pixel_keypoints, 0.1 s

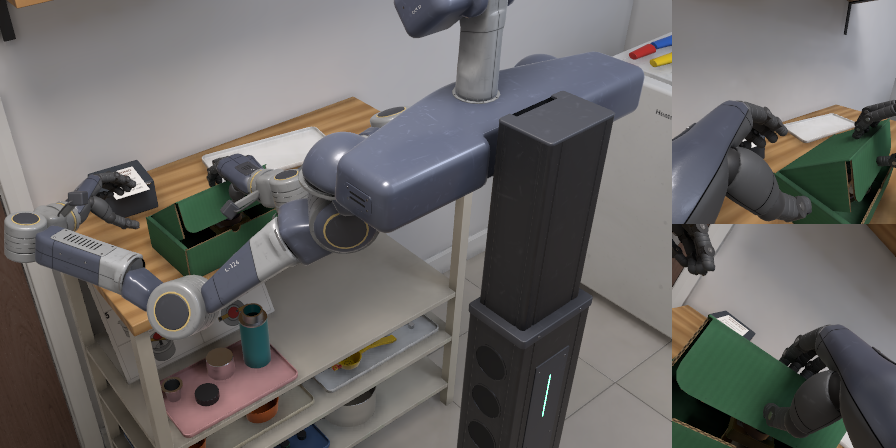R -226 -61 1557, -36 40 84, -53 -83 17, 41, tips 15 20 124, 21 76 125, 4 76 125, -12 75 122, -28 74 109. L -390 -38 1479, 66 22 72, 23 85 -47, 73, tips 15 -3 124, 21 -91 125, 4 -91 125, -13 -91 121, -27 -91 108. Base. Camera 994, -2 -82 -58

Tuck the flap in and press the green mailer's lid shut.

R405423502392473505382443501t500505499i500495500m500497500r500499500l500498500 L238445500298502499292437501t500500500i500500500m500500500r500500500l500499500 B500500500
